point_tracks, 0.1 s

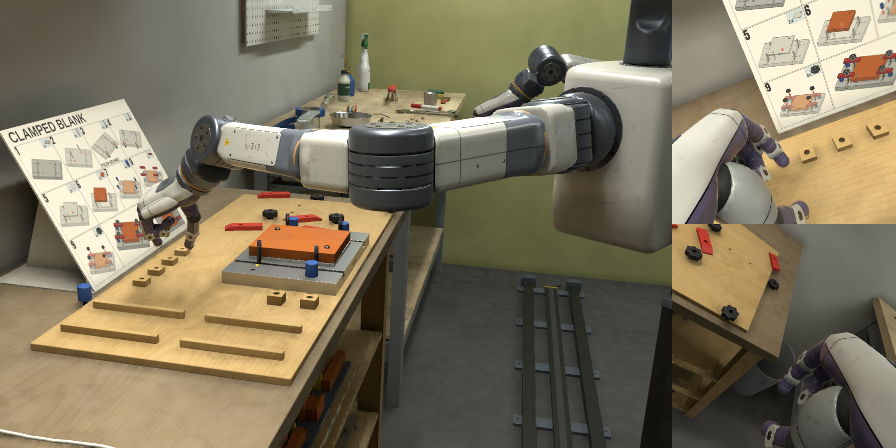R 340 -172 1767, -7 95 29, -93 -17 33, 17, tips 15 25 124, 15 69 125, 6 43 74, -10 41 66, -22 39 59. L -262 26 1248, 0 81 58, 99 8 -12, 22, tips 16 -21 124, 15 -72 125, 7 -43 74, -10 -40 66, -22 -39 59. Base. Camera 494, 3 -96 -29
0: (492.0, 94.1, 1.732)
1: (492.9, 148.2, 1.761)
2: (477.0, 145.9, 1.773)
3: (0.015, 0.025, 0.124)
4: (0.015, 0.069, 0.125)
5: (0.006, 0.043, 0.074)
6: (-0.010, 0.041, 0.066)
7: (-0.022, 0.039, 0.059)
10: (161.7, 175.5, 1.178)
11: (184.2, 240.3, 1.245)
12: (159.1, 238.1, 1.250)
13: (0.016, -0.021, 0.124)
14: (0.015, -0.072, 0.125)
15: (0.007, -0.043, 0.074)
16: (-0.010, -0.040, 0.066)
17: (-0.022, -0.039, 0.059)
base: (0.000, 0.000, 0.000)

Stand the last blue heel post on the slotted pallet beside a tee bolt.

0: (492.0, 94.0, 1.732)
1: (492.9, 148.2, 1.761)
2: (477.0, 145.9, 1.773)
4: (0.015, 0.068, 0.125)
5: (0.006, 0.044, 0.074)
6: (-0.010, 0.041, 0.065)
7: (-0.021, 0.039, 0.058)
10: (122.8, 170.7, 1.184)
11: (141.4, 241.7, 1.235)
12: (115.2, 239.9, 1.237)
16: (-0.010, -0.041, 0.065)
17: (-0.021, -0.039, 0.060)
